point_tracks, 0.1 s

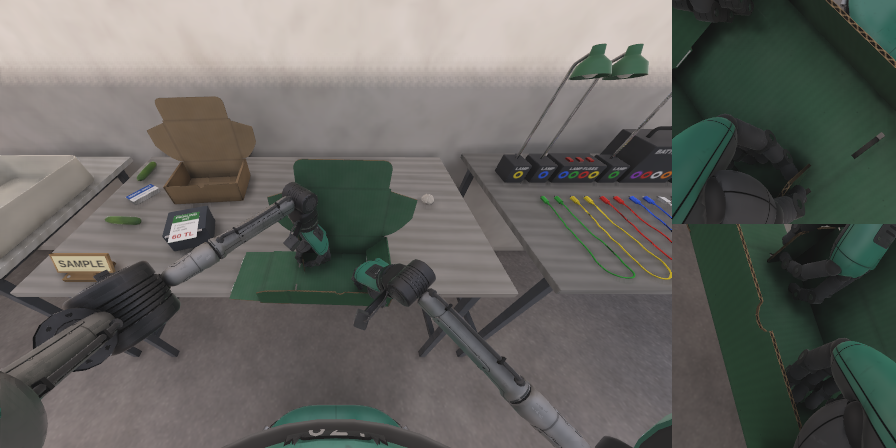R 88 178 600, 18 64 74, -60 -52 60, 54, tips 15 12 124, 21 81 126, 4 82 126, -12 82 122, -28 83 110. L -98 98 673, -54 51 67, -84 -43 -34, 23, tips 23 -45 122, 24 -65 123, 0 -102 124, -13 -107 122, -28 -103 103. Base. Head 0 43. Camera 1377, 0 -69 -72
0: (365.3, 269.4, 0.511)
1: (379.9, 303.4, 0.578)
2: (359.8, 283.1, 0.623)
3: (0.015, 0.012, 0.124)
4: (0.021, 0.081, 0.126)
5: (0.004, 0.082, 0.126)
6: (-0.012, 0.082, 0.122)
7: (-0.028, 0.083, 0.110)
10: (321.7, 237.5, 0.592)
11: (294.0, 254.5, 0.665)
12: (307.4, 260.2, 0.680)
13: (0.023, -0.045, 0.122)
14: (0.024, -0.065, 0.123)
15: (0.000, -0.102, 0.124)
16: (-0.013, -0.107, 0.122)
17: (-0.028, -0.103, 0.103)
base: (0.000, 0.000, 0.000)
head: (0.000, 0.750)

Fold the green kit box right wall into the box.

0: (366.4, 268.2, 0.516)
1: (380.7, 302.3, 0.582)
2: (360.7, 282.1, 0.627)
6: (-0.013, 0.081, 0.122)
7: (-0.027, 0.083, 0.110)
10: (324.5, 242.2, 0.605)
11: (295.9, 258.2, 0.674)
12: (304.1, 262.3, 0.685)
13: (0.022, -0.073, 0.106)
14: (0.021, -0.042, 0.115)
15: (-0.005, -0.116, 0.122)
16: (-0.014, -0.108, 0.122)
